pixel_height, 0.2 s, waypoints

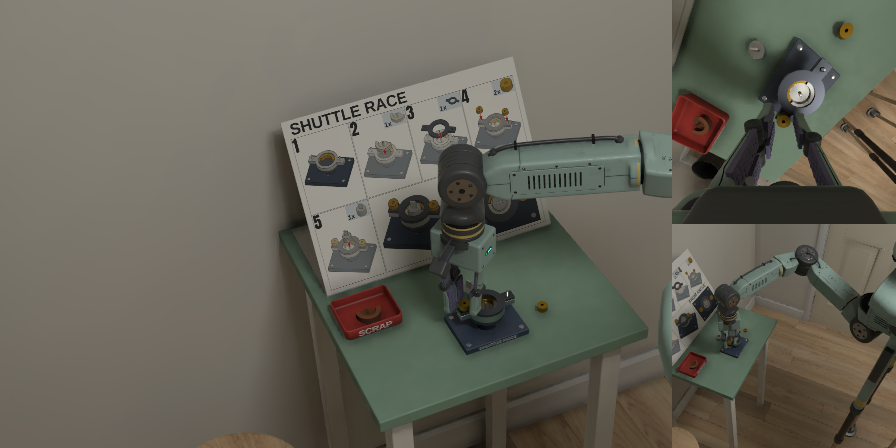R 87 1225 1251, 0 100 0, 83 0 -55, 24. Base. Camera 1304, -6 64 76, 100 9 0

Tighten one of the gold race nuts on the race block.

R463299079500444500500 B500500500
